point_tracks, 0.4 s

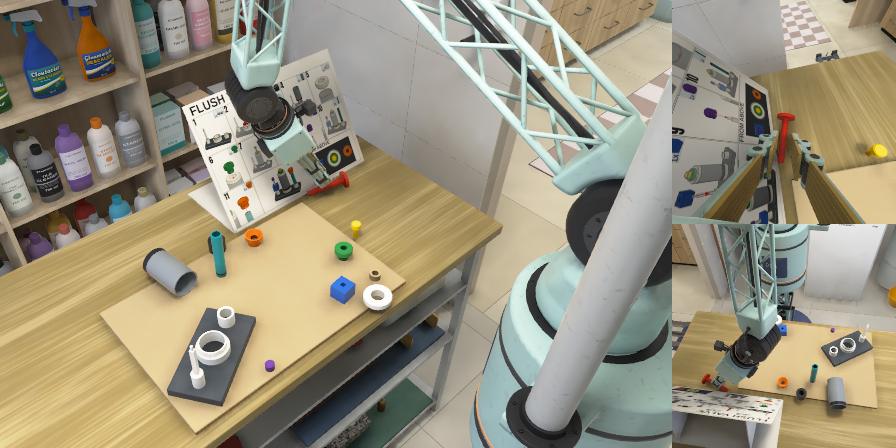R -39 -119 1442, 36 38 85, 44 74 -52, 23. Camera 946, 3 -74 -67
0: (297.9, 148.4, 1.340)
1: (315.0, 166.8, 1.453)
2: (322.6, 179.4, 1.431)

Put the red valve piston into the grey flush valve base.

0: (299.9, 151.7, 1.351)
1: (316.4, 169.6, 1.465)
2: (324.1, 182.1, 1.443)
